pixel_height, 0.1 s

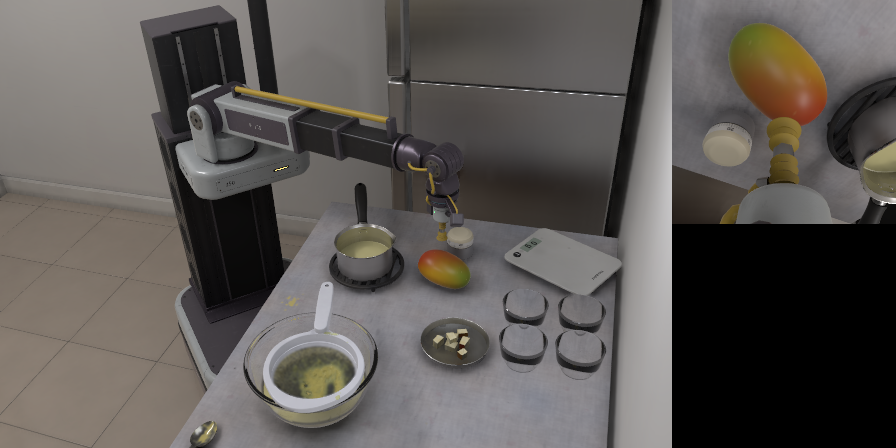R 167 911 1273, 0 100 0, -91 0 -42, 40. Camera 1031, -4 56 83, 100 8 0

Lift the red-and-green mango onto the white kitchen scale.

R441238116500500500500
